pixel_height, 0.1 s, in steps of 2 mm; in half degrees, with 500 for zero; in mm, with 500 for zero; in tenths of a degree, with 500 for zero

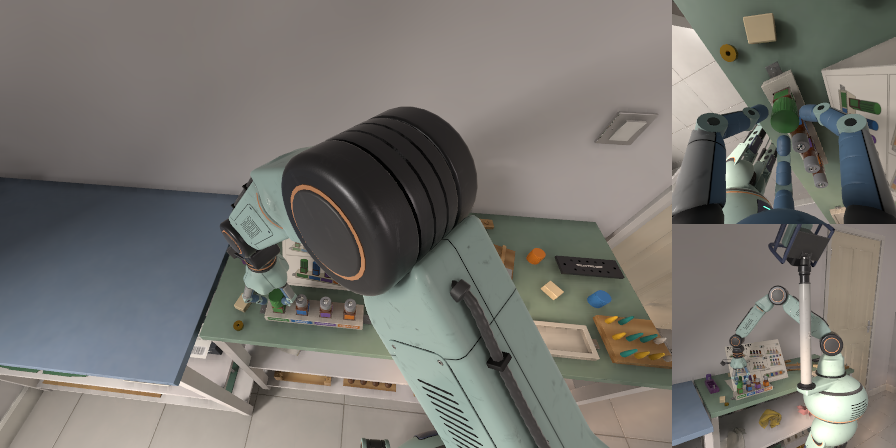R -145 654 305, 1 100 -1, 87 0 49, 41, tips 0 -29 146, 25 15 146, -25 14 146. Base. Camera 1562, 0 78 62, 100 0 0

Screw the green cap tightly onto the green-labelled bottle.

R274293454499444501500t500500500i500500500m500500500 B500500500
